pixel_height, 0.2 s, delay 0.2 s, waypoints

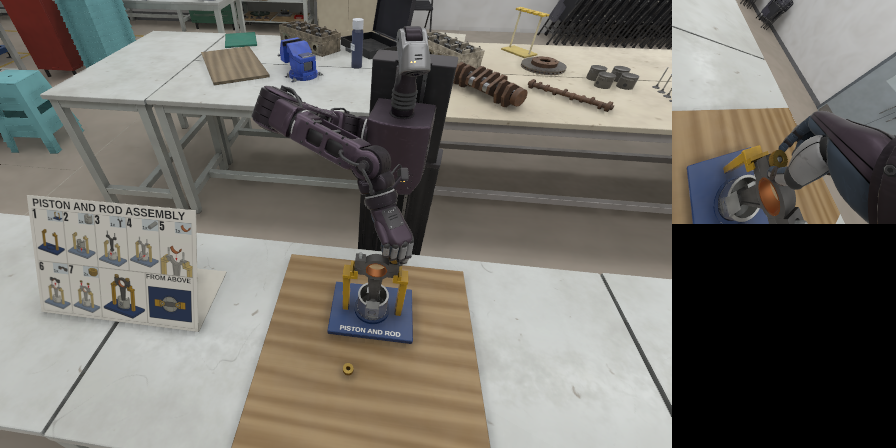R 122 561 510, 0 100 1, 47 1 -88, 13, tips 13 21 104, 13 57 106, 6 36 62, -8 34 55, -18 33 50. Base. Camera 789, 0 68 74, 100 0 0

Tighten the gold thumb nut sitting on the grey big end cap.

R394255228500494500487t500507499i501491498m500500499r500500499l501500499
